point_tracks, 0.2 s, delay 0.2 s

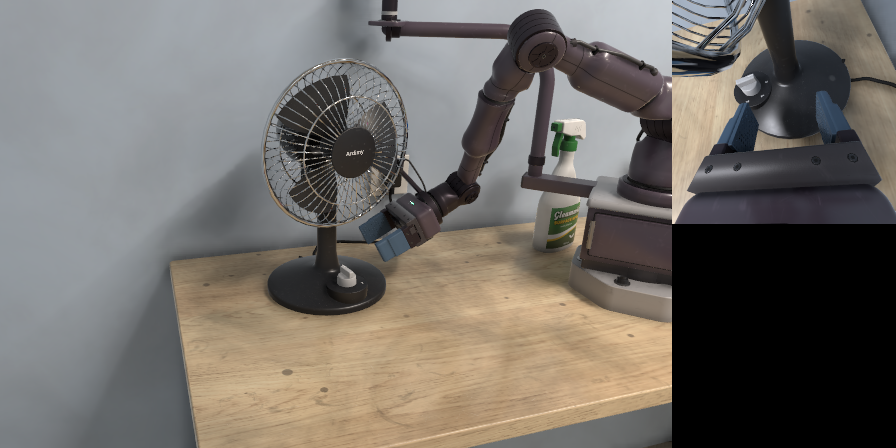R 72 30 1081, -85 52 -9, -31 -35 89, 71. Camera 496, 2 -93 -36
0: (432.5, 204.5, 1.092)
1: (385.5, 249.7, 1.041)
2: (366.6, 230.6, 1.122)

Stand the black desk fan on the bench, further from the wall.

0: (400.3, 200.7, 1.125)
1: (365.5, 244.1, 1.050)
2: (337.4, 229.0, 1.114)
